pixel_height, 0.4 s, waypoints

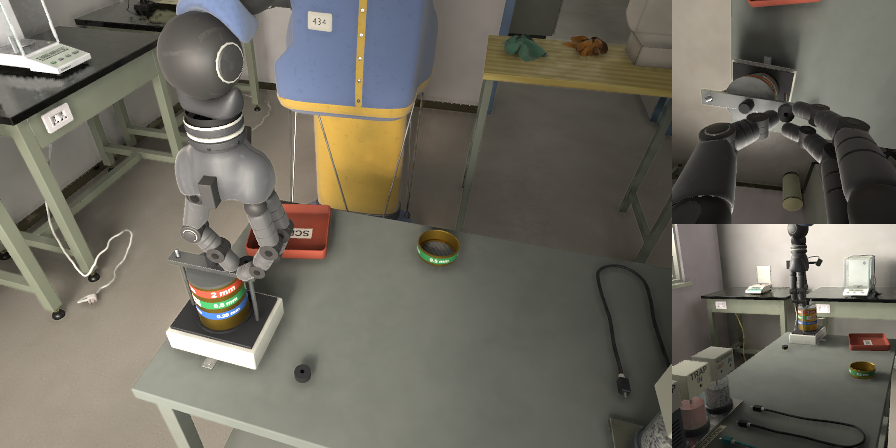R -126 409 426, 0 100 0, 98 0 -19, 9, tips 0 -17 175, 15 20 178, -15 8 174. Base. Camera 580, -1 63 77, 100 1 0

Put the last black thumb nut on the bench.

R246260171499400500491t500511495i500488496m500500500 B500500500
